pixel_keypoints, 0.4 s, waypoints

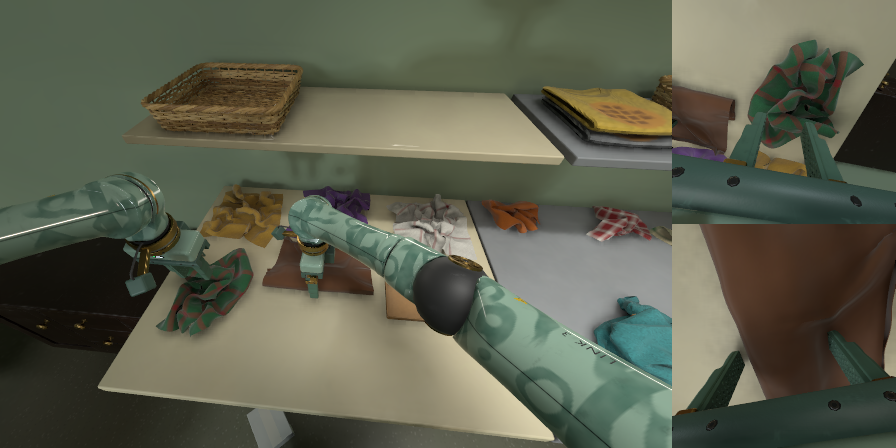R -48 131 664, 0 70 72, 8 -71 70, 93. L -281 95 523, 2 59 81, -100 -6 7, 40. Base. Head 6 46. Camera 1406, 0 -70 -72

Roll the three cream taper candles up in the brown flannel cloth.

R478531504477606504483550504
